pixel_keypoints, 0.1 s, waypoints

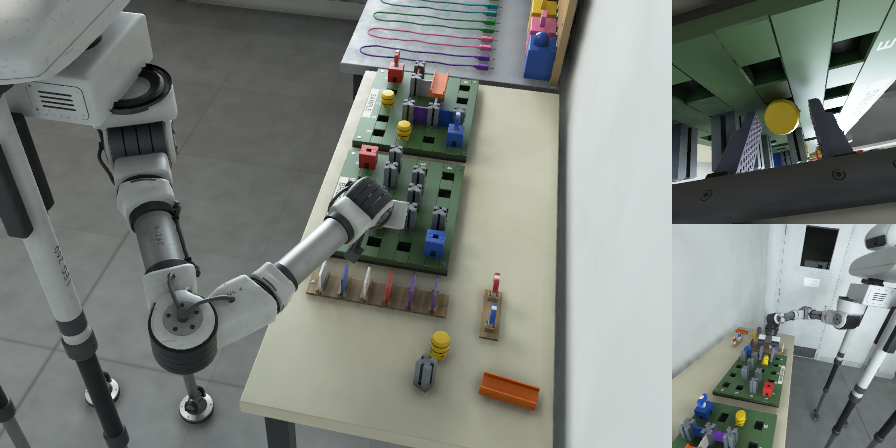R 81 -12 1395, 13 10 99, -97 -17 15, 48. Base. Camera 1807, 0 -73 -69

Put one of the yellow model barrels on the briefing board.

R536480502559496502524487502 B500500500
